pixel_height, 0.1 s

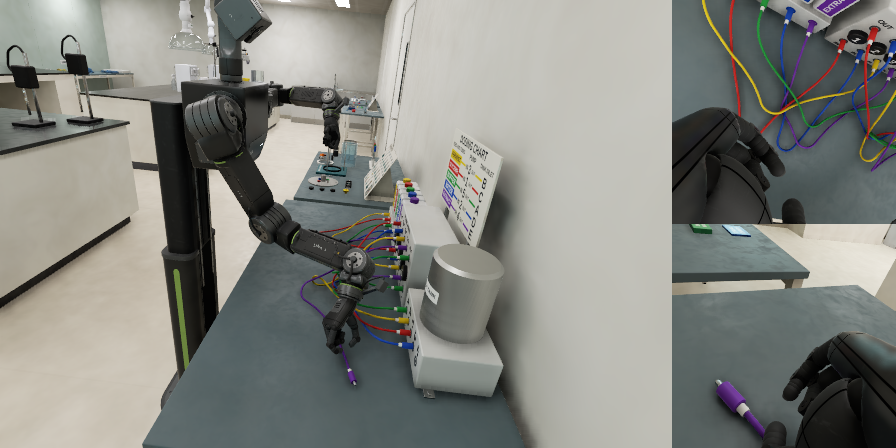R 76 590 611, 28 89 -36, -79 0 -62, 11, tips 15 23 90, 14 56 92, 6 37 62, -9 34 55, -18 32 50. L -5 262 1310, -31 32 -90, -44 -88 -16, 11, tips 14 -23 91, 14 -56 92, 6 -37 62, -9 -33 55, -18 -33 50. Base. Camera 628, 4 41 91, 100 -9 0

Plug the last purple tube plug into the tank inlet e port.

R346356030500510500501t500499500i500500500m500500500r500500500l500500500 L327141366500500500501t500500500i500500500m500501500r500500500l500500500 B500500500
